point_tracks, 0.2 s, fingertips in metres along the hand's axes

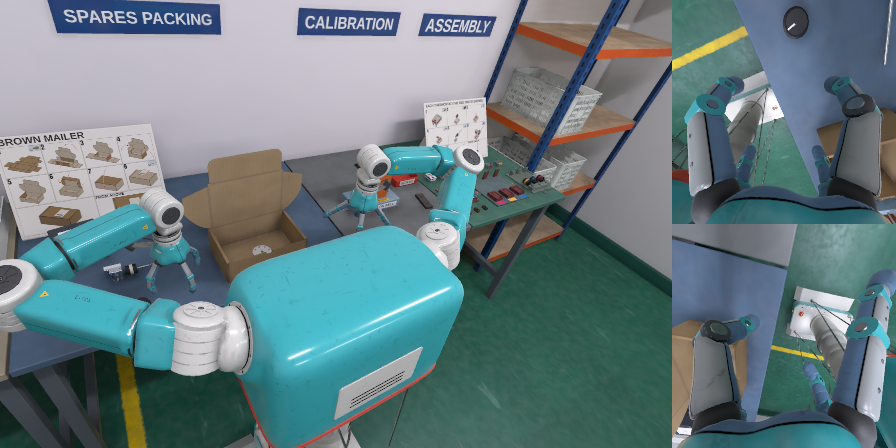R 62 -2 1108, -16 73 66, -5 66 -75, 71, tips 0 -42 123, 95 0 110, 0 42 123, -97 0 108. L -400 129 948, -13 76 63, -81 -45 38, 109, tips 0 61 123, 61 0 123, 0 -62 124, -61 0 123. Base. Camera 1663, 14 -77 -63
0: (365.0, 189.9, 1.028)
1: (356.6, 212.4, 1.142)
2: (356.2, 233.1, 1.073)
3 thumb: (0.000, -0.042, 0.123)
4 index: (0.095, 0.000, 0.110)
5 middle: (0.000, 0.042, 0.123)
6 ring: (-0.097, 0.000, 0.108)
10: (167.5, 239.4, 0.872)
11: (158.5, 262.0, 0.973)
12: (191.9, 288.2, 0.923)
13 thumb: (0.000, 0.061, 0.123)
14 index: (0.061, 0.000, 0.123)
15 middle: (0.000, -0.062, 0.124)
16 ring: (-0.061, 0.000, 0.123)
base: (0.000, 0.000, 0.000)

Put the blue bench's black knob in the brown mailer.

0: (365.1, 189.8, 1.028)
1: (356.7, 212.3, 1.142)
2: (356.3, 233.0, 1.073)
4 index: (0.096, 0.000, 0.108)
5 middle: (0.000, 0.042, 0.122)
10: (154.3, 241.9, 0.873)
11: (145.9, 266.9, 0.966)
12: (179.1, 288.0, 0.930)
13 thumb: (0.000, 0.055, 0.123)
14 index: (0.050, 0.000, 0.123)
15 middle: (0.000, -0.052, 0.124)
16 ring: (-0.050, 0.000, 0.123)
